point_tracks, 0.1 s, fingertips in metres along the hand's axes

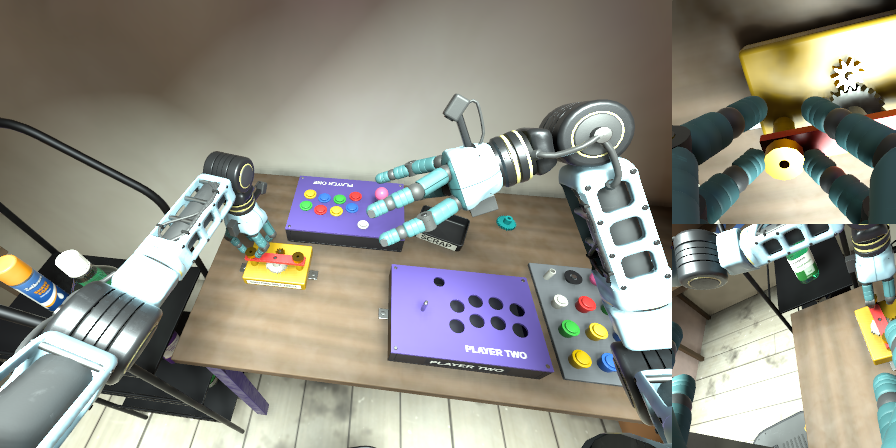R 66 -27 413, -89 32 33, 19 -40 90, 112, tips 19 -66 131, 19 66 131, -19 66 131, -19 -66 131. L -190 48 738, 0 64 77, 94 26 -22, 19, tips 19 17 131, 19 -17 131, -19 -18 131, -19 19 131. Base. Head -7 50. Camera 681, 0 -64 -77
0: (482.2, 167.9, 0.373)
1: (383.6, 222.7, 0.353)
2: (387.9, 187.4, 0.472)
3 thumb: (0.019, -0.066, 0.131)
4 index: (0.019, 0.066, 0.131)
5 middle: (-0.019, 0.066, 0.131)
6 ring: (-0.019, -0.066, 0.131)
10: (241.5, 209.1, 0.646)
11: (260.8, 246.1, 0.734)
12: (246.1, 241.4, 0.742)
13 thumb: (0.019, 0.017, 0.131)
14 index: (0.019, -0.017, 0.131)
15 middle: (-0.019, -0.018, 0.131)
16 ring: (-0.019, 0.019, 0.131)
base: (0.000, 0.000, 0.000)
head: (-0.120, 0.879)

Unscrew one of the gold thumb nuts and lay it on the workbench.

0: (482.1, 167.8, 0.373)
1: (383.5, 222.7, 0.353)
2: (387.9, 187.3, 0.472)
10: (236.4, 208.8, 0.646)
11: (256.9, 241.5, 0.742)
12: (240.0, 245.5, 0.734)
14 index: (0.019, -0.018, 0.131)
15 middle: (-0.019, -0.011, 0.129)
16 ring: (-0.019, 0.010, 0.129)
